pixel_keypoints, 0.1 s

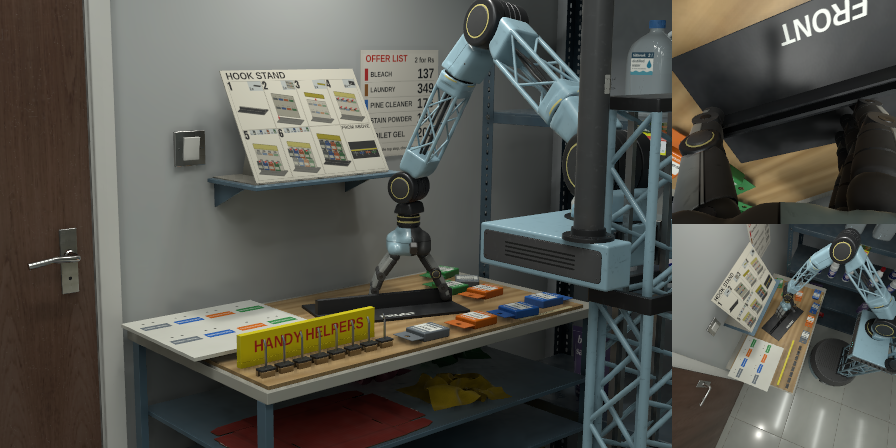R 186 178 2536, 1 98 18, -100 1 -1, 152, tips 0 -95 175, 30 92 177, 0 91 178, -30 91 178. Base. Camera 658, 0 -98 -17

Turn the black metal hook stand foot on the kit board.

R569532500598597509539605490t500515506i500477508m500500500r500500500 B500500500
